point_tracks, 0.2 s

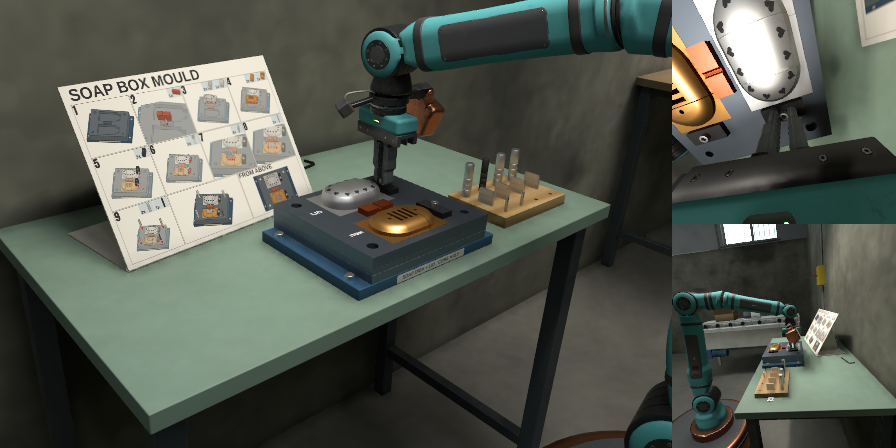R 87 -88 1193, -4 90 43, -58 -37 73, 12. Camera 1332, 3 -91 -42
0: (387.1, 110.4, 1.141)
1: (388.1, 177.5, 1.181)
2: (377.0, 171.9, 1.205)

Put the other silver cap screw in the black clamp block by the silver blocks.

0: (386.5, 110.9, 1.143)
1: (382.3, 177.2, 1.184)
2: (381.8, 173.3, 1.202)
